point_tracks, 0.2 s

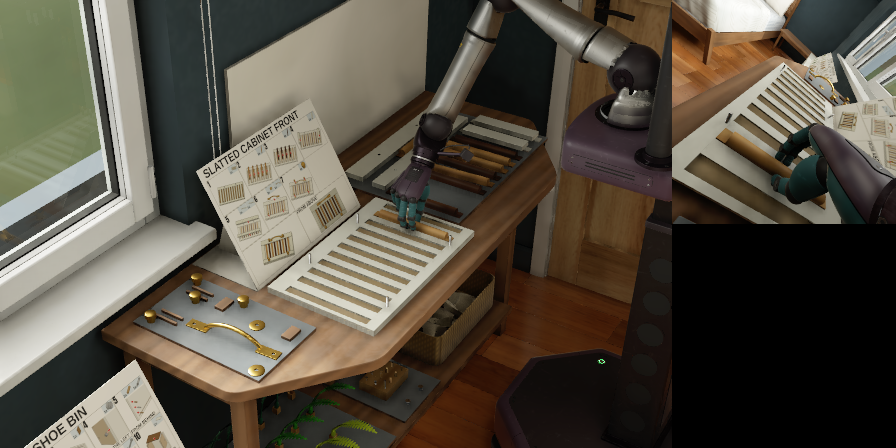R 187 -6 2456, -1 85 53, -55 44 -71, 19, tips 15 30 124, 24 64 126, 6 64 125, -10 43 56, -22 42 51. Base. Camera 1382, -1 -83 -55
0: (415.0, 176.9, 2.393)
1: (416.6, 217.0, 2.470)
2: (408.6, 224.1, 2.442)
3: (0.015, 0.030, 0.124)
4: (0.024, 0.064, 0.126)
5: (0.006, 0.064, 0.125)
6: (-0.010, 0.043, 0.056)
7: (-0.022, 0.042, 0.051)
base: (0.000, 0.000, 0.000)

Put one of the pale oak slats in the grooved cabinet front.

0: (417.2, 168.3, 2.388)
1: (419.0, 208.5, 2.466)
2: (410.3, 216.0, 2.436)
3: (0.015, 0.028, 0.124)
4: (0.024, 0.065, 0.125)
5: (0.006, 0.065, 0.125)
6: (-0.010, 0.042, 0.056)
7: (-0.021, 0.041, 0.051)
